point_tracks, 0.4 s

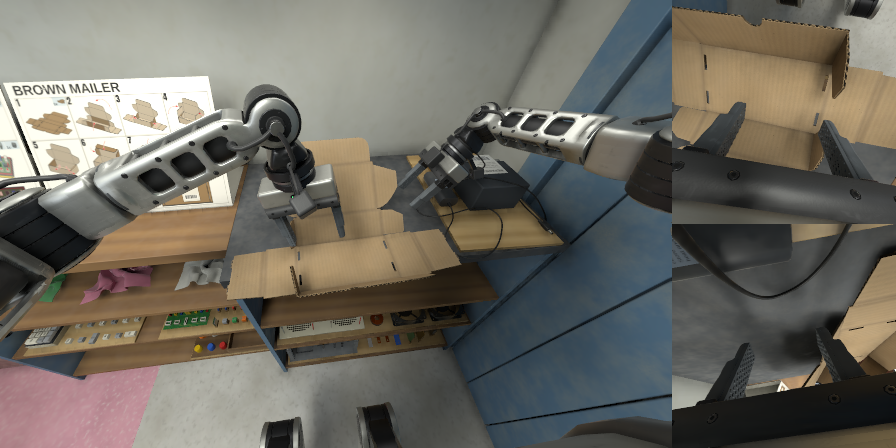R 183 -76 581, -61 63 49, 18 71 -68, 68. L -36 18 423, 20 70 69, -98 19 9, 80. Base. Camera 1235, 0 -69 -72
0: (449.6, 155.3, 0.523)
1: (402.1, 181.9, 0.611)
2: (416.1, 203.8, 0.551)
10: (294.1, 177.8, 0.340)
11: (288.6, 238.0, 0.427)
12: (342.3, 227.8, 0.418)
base: (0.000, 0.000, 0.000)

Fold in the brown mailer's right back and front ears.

0: (449.7, 155.4, 0.522)
1: (402.2, 181.9, 0.611)
2: (416.0, 203.9, 0.552)
10: (319.3, 201.0, 0.377)
11: (299.4, 249.5, 0.462)
12: (349.6, 244.1, 0.466)
